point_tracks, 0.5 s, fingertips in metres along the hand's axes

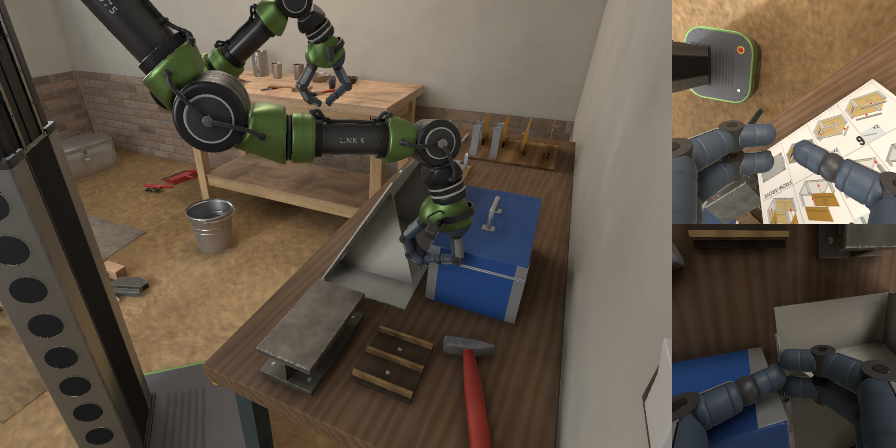R 165 73 782, -24 78 57, -86 -44 25, 0, tips 0 -7 128, 12 6 130, -12 6 130. L -31 -279 971, -7 88 48, 94 -10 31, 12, tips 0 15 129, 12 -14 131, -12 -14 131. Base. Camera 551, -2 -87 -50
0: (446.5, 210.6, 0.713)
1: (426.5, 263.8, 0.780)
2: (416.9, 258.9, 0.784)
3 thumb: (0.000, -0.007, 0.128)
4 index: (0.012, 0.006, 0.130)
5 middle: (-0.012, 0.006, 0.130)
10: (324.6, 49.7, 0.913)
11: (328.3, 104.5, 0.976)
12: (315.2, 104.6, 0.965)
13 thumb: (0.000, 0.015, 0.129)
14 index: (0.012, -0.014, 0.131)
15 middle: (-0.012, -0.014, 0.131)
base: (0.000, 0.000, 0.000)

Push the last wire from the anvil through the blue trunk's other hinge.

0: (446.5, 210.6, 0.713)
1: (429.4, 265.2, 0.778)
2: (414.0, 257.4, 0.786)
3 thumb: (0.000, -0.015, 0.129)
4 index: (0.012, 0.014, 0.130)
5 middle: (-0.012, 0.014, 0.130)
10: (324.6, 49.7, 0.914)
11: (328.4, 104.5, 0.976)
12: (315.1, 104.6, 0.965)
14 index: (0.012, -0.015, 0.131)
